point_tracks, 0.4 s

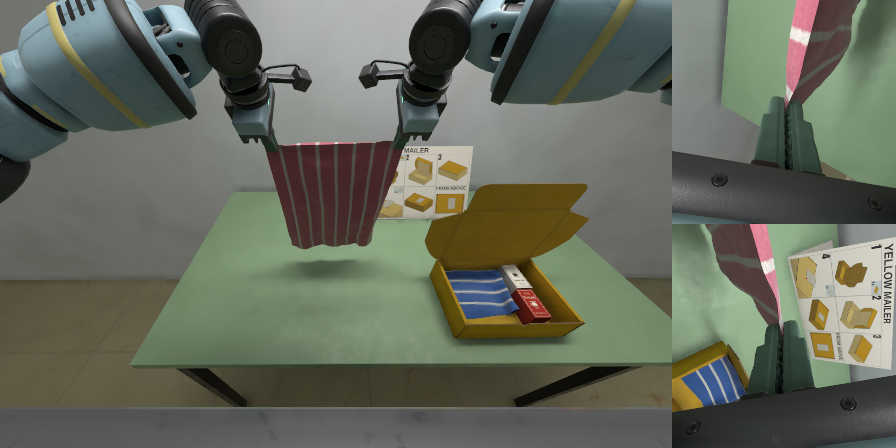R 133 -172 468, 0 30 95, 0 -95 30, 2. L -136 -168 471, 0 31 95, 0 95 -31, 2. Base. Head 0 42. Camera 1440, 0 -74 -67
0: (419.4, 91.0, 0.353)
1: (399.3, 145.2, 0.464)
2: (398.4, 136.2, 0.471)
10: (249.7, 94.4, 0.357)
11: (269.8, 147.7, 0.468)
12: (270.7, 138.7, 0.474)
base: (0.000, 0.000, 0.000)
head: (0.000, 0.732)

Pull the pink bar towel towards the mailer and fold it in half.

0: (418.8, 92.0, 0.356)
1: (399.0, 145.2, 0.467)
2: (398.2, 137.2, 0.473)
10: (250.4, 95.3, 0.360)
11: (270.2, 147.6, 0.471)
12: (271.0, 139.7, 0.477)
